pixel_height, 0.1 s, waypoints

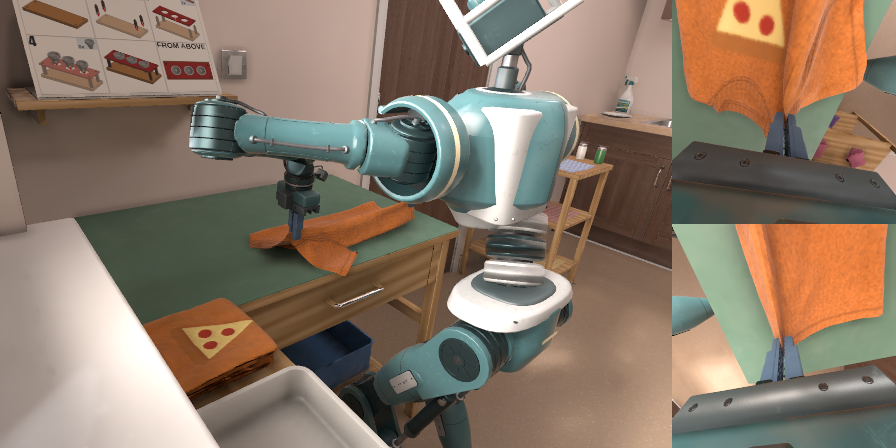R 254 441 1236, -3 100 4, -65 -5 76, 4. L -69 441 956, -4 100 3, 64 5 -76, 4. Base. Camera 516, 3 39 92, 100 -7 0

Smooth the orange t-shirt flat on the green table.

R408194094496500497502 L292224094496500497496 B500500500
